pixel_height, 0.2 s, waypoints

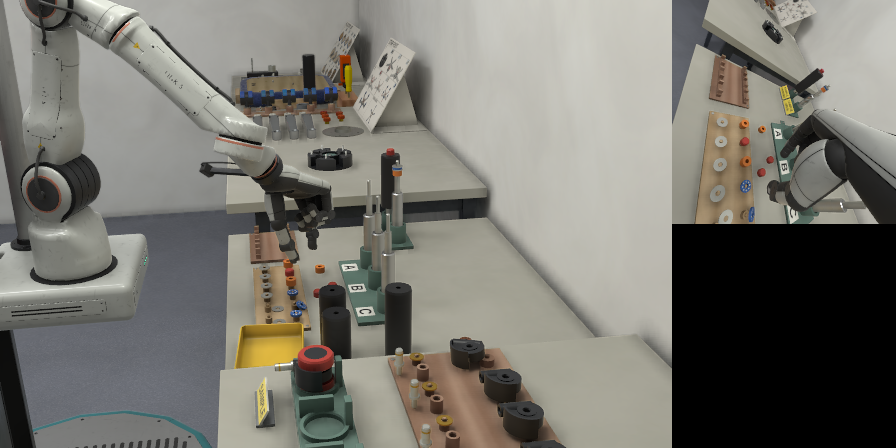R -83 586 1438, 18 98 -8, 51 -2 86, 29, tips 21 31 177, 22 100 178, 8 62 106, -14 58 93, -31 56 84. Base. Camera 701, -1 35 94, 100 3 0

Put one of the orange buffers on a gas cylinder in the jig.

R293246110508504516493t500502500i500498500m501500500r500499500l501499501
